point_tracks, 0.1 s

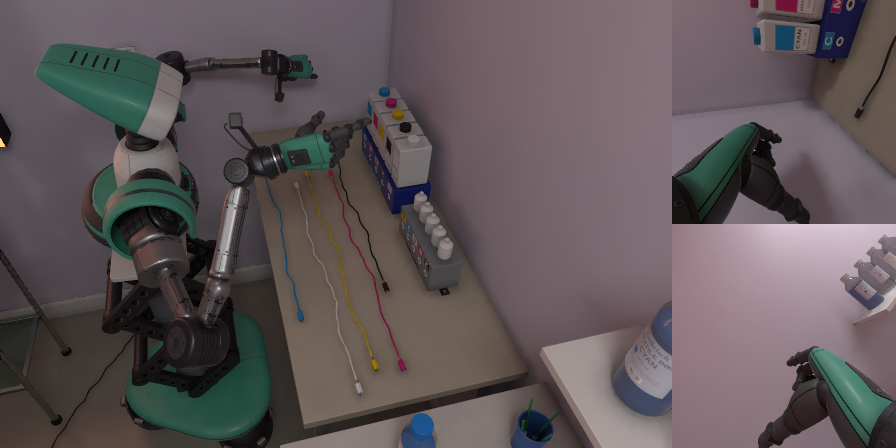R 12 -201 1005, 61 -61 50, 74 24 -62, 72, tips 15 -12 123, 15 105 124, 6 44 75, -10 40 66, -21 39 60. L -124 -498 1783, -14 -7 99, -98 13 -13, 71, tips 15 12 123, 15 -104 124, 6 -44 75, -10 -40 66, -21 -39 60. Base. Camera 1138, -1 -71 -70
0: (301.0, 152.4, 0.945)
1: (323.9, 115.5, 1.033)
2: (359.8, 120.9, 0.976)
3: (0.015, -0.012, 0.123)
4: (0.015, 0.105, 0.124)
5: (0.006, 0.044, 0.075)
6: (-0.010, 0.040, 0.066)
7: (-0.021, 0.039, 0.060)
10: (301.5, 69.1, 1.665)
11: (285.4, 78.0, 1.777)
12: (311.9, 75.6, 1.789)
13: (0.015, 0.012, 0.123)
14: (0.015, -0.104, 0.124)
15: (0.006, -0.044, 0.075)
16: (-0.010, -0.040, 0.066)
17: (-0.021, -0.039, 0.060)
base: (0.000, 0.000, 0.000)

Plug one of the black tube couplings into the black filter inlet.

0: (301.0, 152.3, 0.946)
1: (323.9, 115.4, 1.034)
2: (359.9, 120.8, 0.977)
4: (0.015, 0.106, 0.124)
5: (0.006, 0.043, 0.074)
7: (-0.021, 0.038, 0.061)
10: (301.6, 69.0, 1.664)
11: (285.5, 77.9, 1.777)
12: (312.0, 75.5, 1.789)
14: (0.015, -0.106, 0.124)
15: (0.006, -0.044, 0.074)
16: (-0.010, -0.041, 0.066)
17: (-0.021, -0.040, 0.060)
